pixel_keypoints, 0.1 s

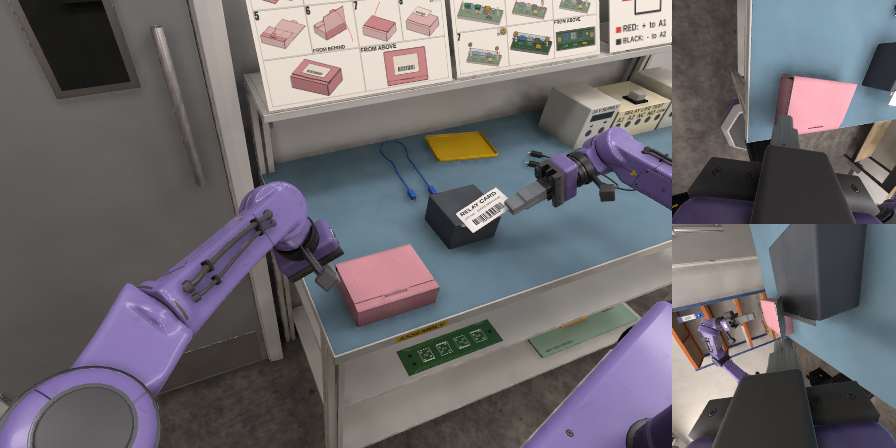R 356 -37 809, -86 51 9, 41 55 73, 0. L -8 92 708, 37 51 78, 86 -50 -8, 0. Base. Camera 646, 0 -73 -68

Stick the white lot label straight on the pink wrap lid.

R735409477 L465528499500571499487581500
